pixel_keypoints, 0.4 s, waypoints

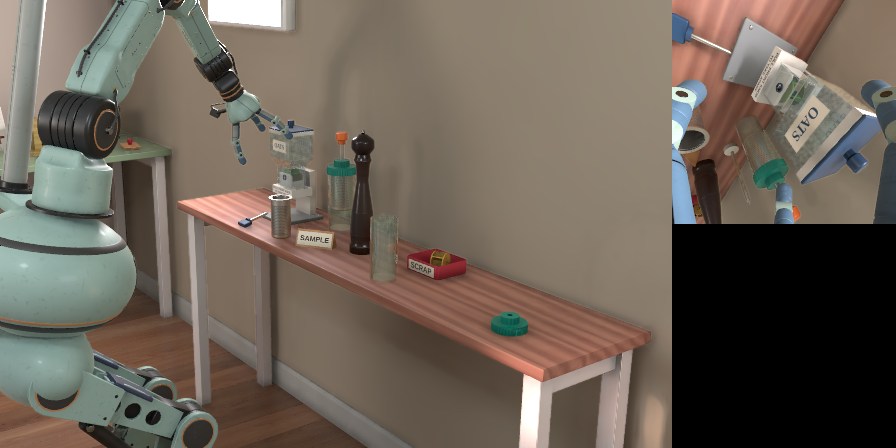R -189 -219 2343, 46 71 53, 68 -66 30, 141, tips 0 -79 147, 68 39 147, -68 39 147. Base. Camera 649, 0 -96 -27

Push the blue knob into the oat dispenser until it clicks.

R406341492400410505442377493t500515500i482489500m518489500 B500500500
